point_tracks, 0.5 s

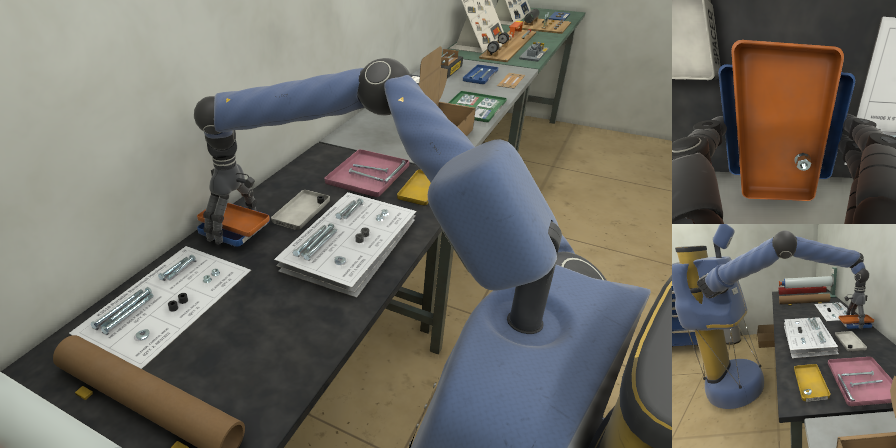R -290 -8 1544, 3 84 55, -50 49 -71, 145, tips 0 -84 177, 15 83 178, -15 83 178. Base. Camera 881, -2 -83 -55
0: (227.0, 182.9, 1.478)
1: (250.5, 206.5, 1.603)
2: (213.5, 234.5, 1.485)
3: (0.000, -0.084, 0.177)
4: (0.015, 0.083, 0.178)
5: (-0.015, 0.083, 0.178)
base: (0.000, 0.000, 0.000)

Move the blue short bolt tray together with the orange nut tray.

0: (227.5, 185.3, 1.482)
1: (249.3, 209.9, 1.602)
2: (215.6, 235.4, 1.495)
3: (0.000, -0.065, 0.181)
4: (0.015, 0.067, 0.181)
5: (-0.015, 0.068, 0.182)
